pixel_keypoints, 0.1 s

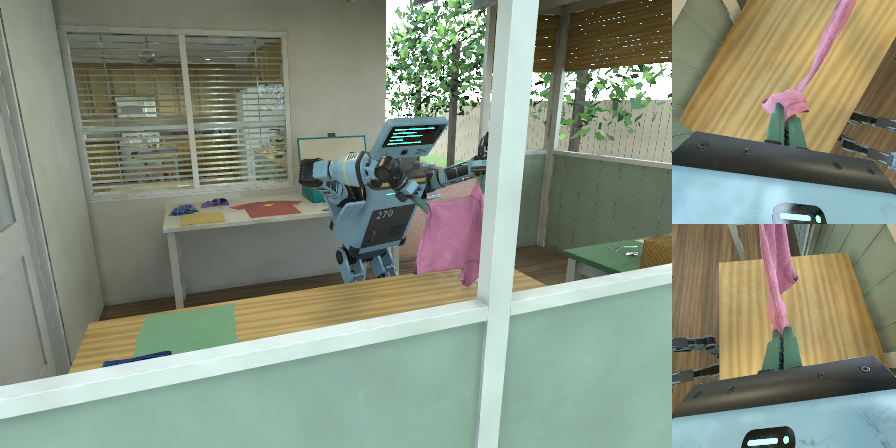R 323 -62 1621, 71 64 29, 33 5 -94, 3. L 553 -128 1689, -30 93 -19, -59 -3 80, 3. Base. Camera 1547, -2 -96 -26

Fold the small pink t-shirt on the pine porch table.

R565435501585469496587470502 L651407501641449499643449504 B500500500
